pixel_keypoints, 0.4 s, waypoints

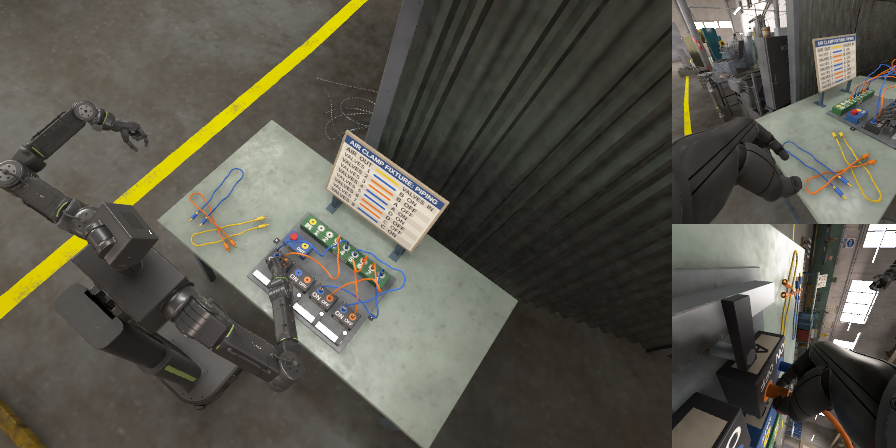R -201 146 1671, 41 -30 86, -78 -61 16, 2, tips 8 29 104, 13 49 106, 6 38 53, -9 36 47, -18 35 43. L -696 -277 1531, 25 78 58, -80 50 -32, 14, tips 13 -21 105, 12 -58 105, 6 -37 62, -8 -34 55, -18 -33 50. Base. Camera 1652, 10 -42 -90

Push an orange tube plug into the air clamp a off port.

R431573499449555499447553498t505527488i506470484m500500500r500499499l500500500 L287336500303385501309381499t500500499i500500500m500500499r500500500l500500500 B500500500
